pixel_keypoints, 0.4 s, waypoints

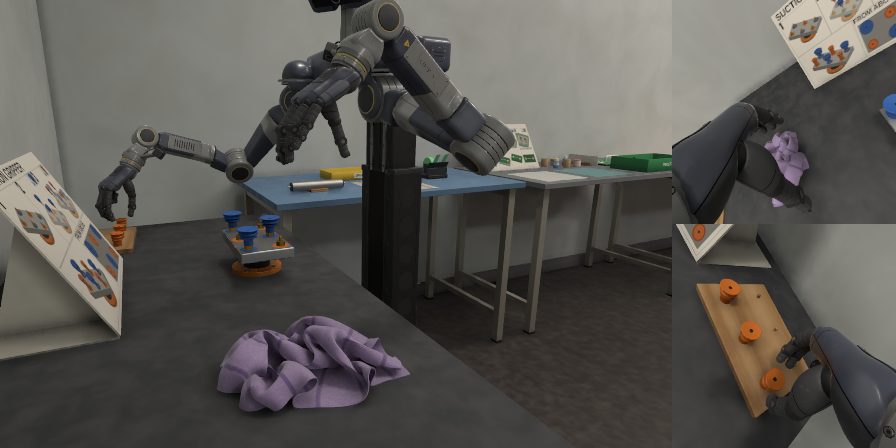R -613 -27 1309, 1 97 25, -56 21 -80, 44, tips 15 17 124, 24 76 126, 6 76 125, -10 40 66, -21 39 59. L -35 -117 757, 1 97 25, 84 -14 52, 96, tips 15 12 123, 21 -106 124, 4 -106 125, -13 -107 122, -28 -104 102. Base. Camera 1213, 0 -97 -25

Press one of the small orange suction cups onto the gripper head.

R281433504295492501277497506t500500500i500500500m500499500r500500500l499500500 L477279500507390500446396500 B500500500
